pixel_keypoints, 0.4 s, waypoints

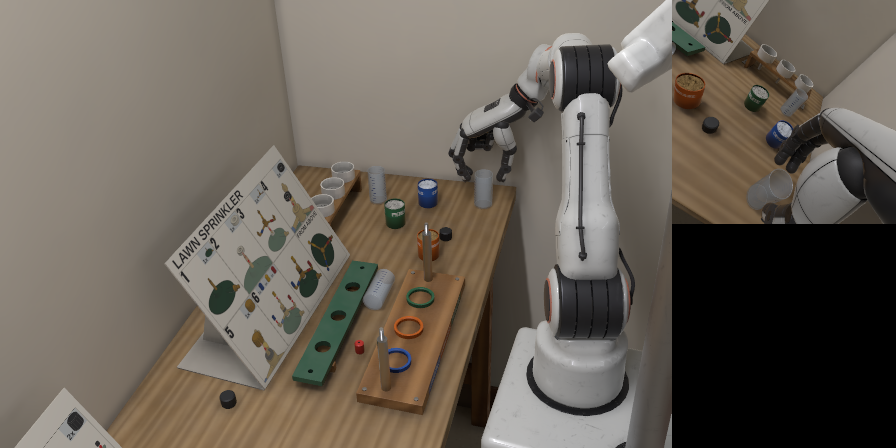R 344 -119 1799, 10 82 56, -95 -10 31, 55, tips 21 28 177, 34 105 178, 9 105 178, -14 57 94, -30 55 85. Base. Camera 1046, -9 -82 -57

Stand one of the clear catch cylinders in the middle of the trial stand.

R646363504662432505630428504t500500500i500499500m500499500r500500500l500500500
